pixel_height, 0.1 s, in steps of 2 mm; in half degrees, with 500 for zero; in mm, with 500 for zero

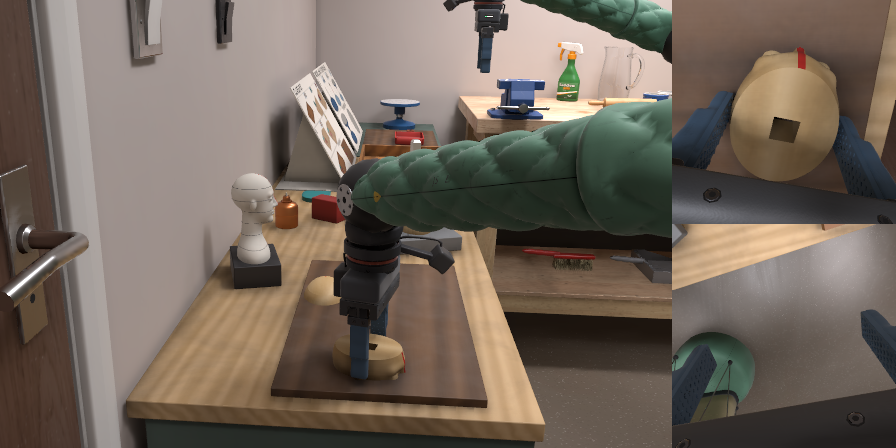R 336 111 1545, 0 100 0, 15 0 99, 110. L 48 416 761, 0 100 0, -32 0 -95, 75. Camera 1207, 0 30 95, 100 -1 0

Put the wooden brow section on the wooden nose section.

R482064548500500500500 L369341403500500500490
